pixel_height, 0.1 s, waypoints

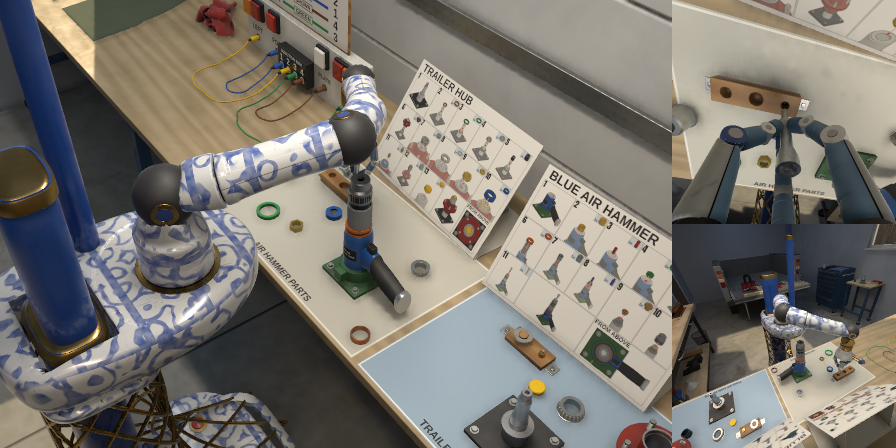R 53 1129 1402, 0 100 1, 33 1 -94, 6, tips 0 -9 145, 11 6 146, -10 5 146. Base. Camera 1231, 0 68 73, 100 0 0

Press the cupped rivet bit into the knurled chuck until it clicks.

R356161146499500500514t500520487i471484478m530485477 B500499500
